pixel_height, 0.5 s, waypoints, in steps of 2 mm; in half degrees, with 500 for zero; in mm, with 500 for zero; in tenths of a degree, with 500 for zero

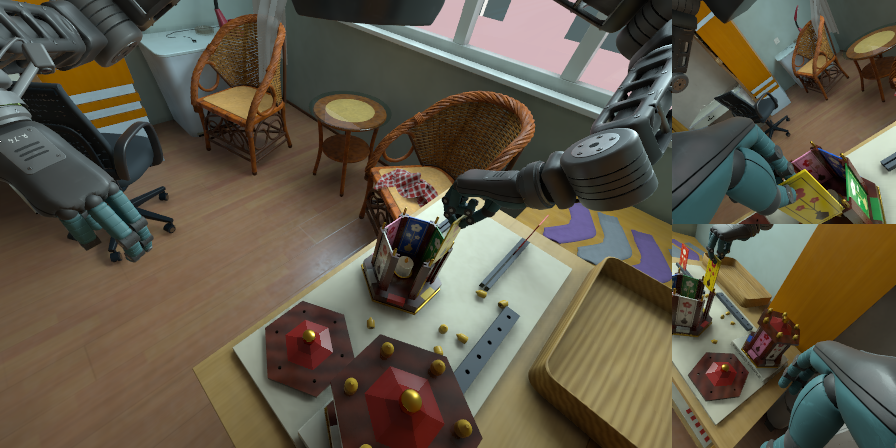R -248 293 241, 0 100 0, 88 0 -47, 63, tips 15 8 124, 23 86 125, 6 86 126, -10 40 66. L 255 373 380, -7 100 5, 69 9 -71, 0, tips 15 -39 124, 24 -52 126, 6 -53 125, -10 -42 56. Base. Camera 1438, 5 73 69, 100 -7 0

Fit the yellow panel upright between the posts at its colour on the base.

R114233573500500500499t499500500i500500500m500500500r500500500 L446242499500499500500t502484494i497509496m500507497r500500501 B500500500
